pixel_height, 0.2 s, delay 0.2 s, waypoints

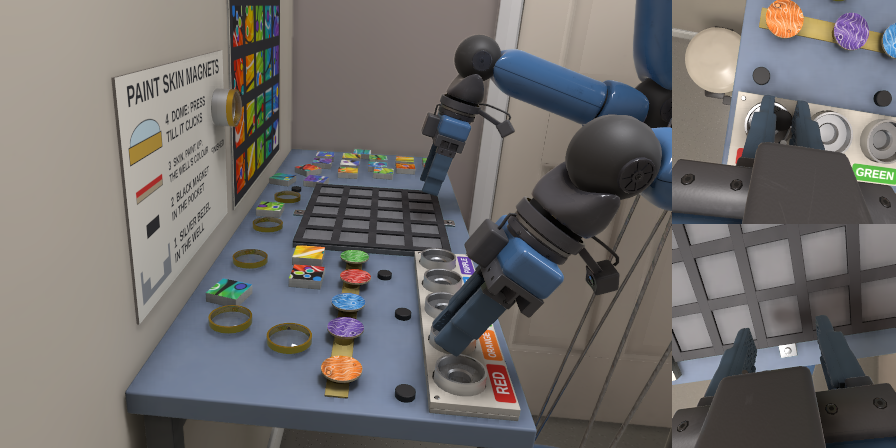R 182 290 967, -25 97 2, 9 0 100, 58. L 130 305 490, -53 85 5, 9 0 100, 19. Base. Camera 362, 1 36 93, 100 -4 0

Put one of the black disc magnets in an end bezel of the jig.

R429181071499500499500 L460342051500500499494 B499500500
